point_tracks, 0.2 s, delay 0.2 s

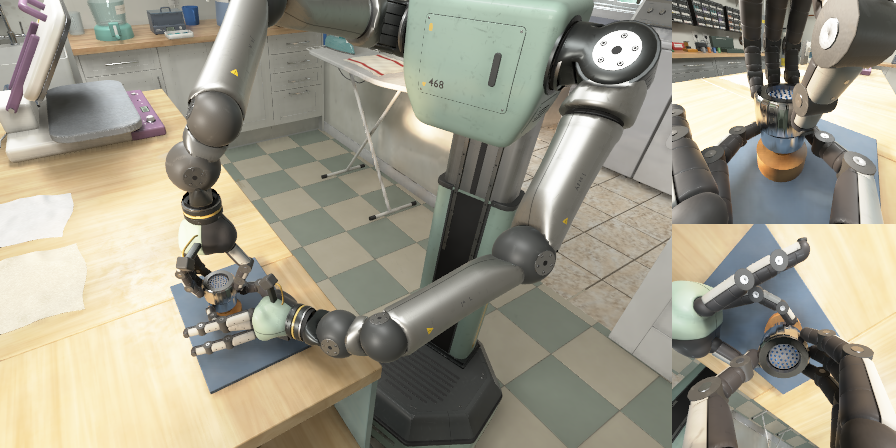R -212 103 732, -2 81 59, -100 -5 4, 54, tips 0 -36 145, 23 27 147, 0 35 147, -23 26 147. L -205 141 757, -90 -17 39, 42 -52 74, 48, tips 0 32 145, 23 -103 129, 0 -33 147, -23 -103 129. Base. Camera 619, 1 -81 -59
0: (206.0, 227.0, 0.661)
1: (237.6, 281.4, 0.731)
2: (197.3, 279.1, 0.734)
3: (0.000, -0.036, 0.145)
4: (0.023, 0.027, 0.147)
5: (0.000, 0.035, 0.147)
6: (-0.023, 0.026, 0.147)
10: (279.8, 315.1, 0.710)
11: (235.8, 287.1, 0.782)
12: (213.3, 311.0, 0.732)
13: (0.000, 0.032, 0.145)
14: (0.023, -0.103, 0.129)
15: (0.000, -0.033, 0.147)
16: (-0.023, -0.103, 0.129)
base: (0.000, 0.000, 0.000)

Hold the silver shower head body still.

0: (206.0, 227.2, 0.661)
1: (233.6, 281.2, 0.731)
2: (201.4, 279.4, 0.734)
3: (0.000, -0.017, 0.141)
4: (0.023, 0.015, 0.145)
5: (0.000, 0.025, 0.145)
6: (-0.023, 0.015, 0.144)
10: (279.7, 315.3, 0.709)
11: (232.7, 290.4, 0.775)
12: (216.5, 307.7, 0.738)
13: (0.000, 0.008, 0.138)
14: (0.023, -0.094, 0.136)
15: (0.000, 0.005, 0.132)
16: (-0.023, -0.094, 0.136)
